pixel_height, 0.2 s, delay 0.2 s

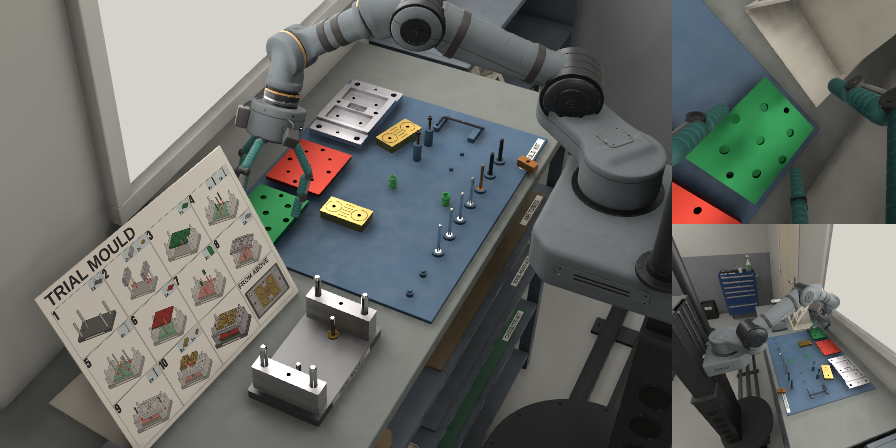R -153 1265 1439, -24 87 -44, -41 -50 -77, 128. Base. Camera 1331, 0 67 74, 100 1 0

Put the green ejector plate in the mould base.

R255210060
